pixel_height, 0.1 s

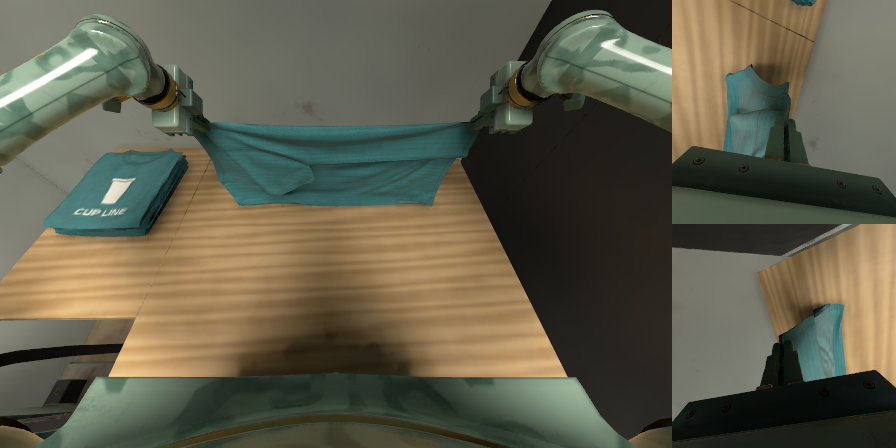R 323 285 483, 0 81 58, -1 58 -81, 3. L -305 292 483, 0 82 57, -1 -57 82, 4. Base. Head 0 55. Camera 565, 0 82 57, 100 0 0

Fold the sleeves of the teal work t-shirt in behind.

R476121279500500500497 L202124273500500500498 B496500500
